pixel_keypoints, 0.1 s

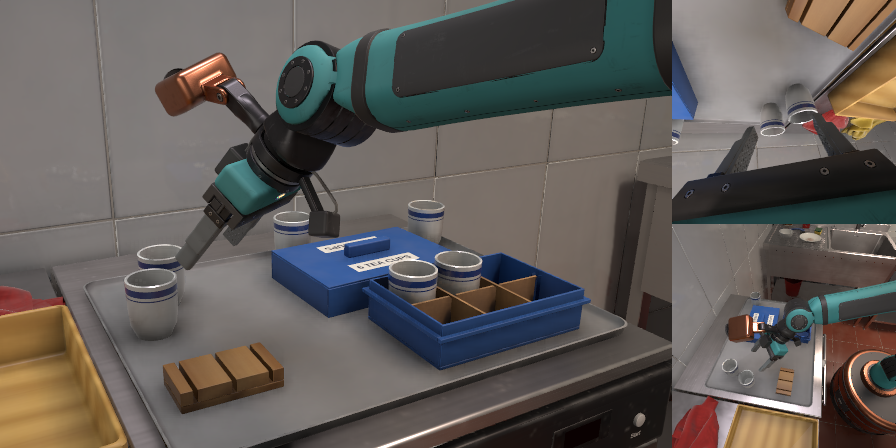R -136 22 742, -59 64 49, -43 27 -86, 77. Camera 1211, 2 -95 -30

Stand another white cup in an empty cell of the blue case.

R389429487362519491304558491
